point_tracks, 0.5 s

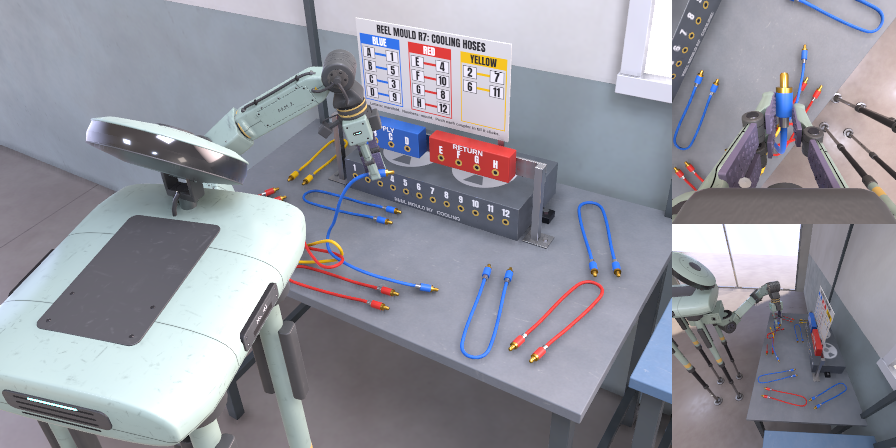R 84 -121 1630, 32 76 57, -3 61 -80, 16. Base. Camera 1210, -11 -79 -60
0: (356.7, 122.3, 1.562)
1: (372.9, 163.4, 1.645)
2: (373.1, 172.5, 1.616)
base: (0.000, 0.000, 0.000)

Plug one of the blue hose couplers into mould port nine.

0: (346.2, 81.8, 1.487)
1: (361.4, 127.7, 1.569)
2: (364.1, 132.1, 1.553)
